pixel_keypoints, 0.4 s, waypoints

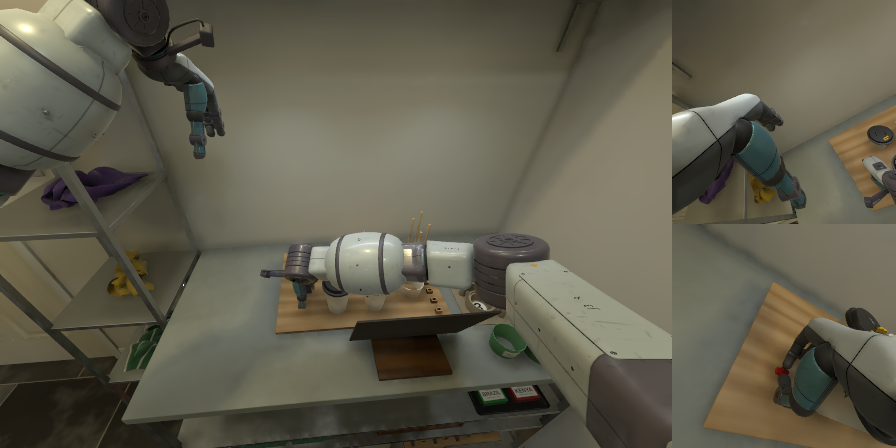R -102 250 872, -1 90 43, 8 -43 90, 5, tips 25 39 133, 27 73 136, 8 56 81. L -277 -185 577, 0 81 58, 12 58 -81, 119, tips 22 14 152, 30 -130 154, 6 -130 154. Base. Camera 748, 0 -81 -58

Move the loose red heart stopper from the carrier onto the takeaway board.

R467573502469618515469612504t500503499i500496498m500500500 L355278499 B500500500
